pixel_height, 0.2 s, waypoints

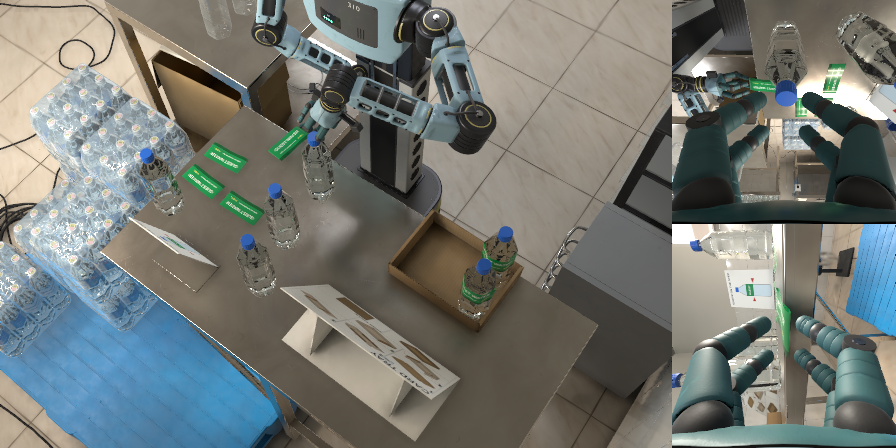R -180 1837 1311, -66 9 -74, 6 100 7, 21, tips 18 -19 131, 19 19 131, -19 18 131, -19 -19 131. L -110 1507 1073, -24 95 18, -61 0 -79, 31, tips 19 23 131, 19 -23 131, -19 -23 131, -19 23 131. Base. Camera 1840, -4 88 47, 100 5 0

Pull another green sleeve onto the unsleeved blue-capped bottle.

R302128003500500500486t500507500i500492500m500493500r500508500 L321125333500500500499i500499500m500500500r500500500 B500500500
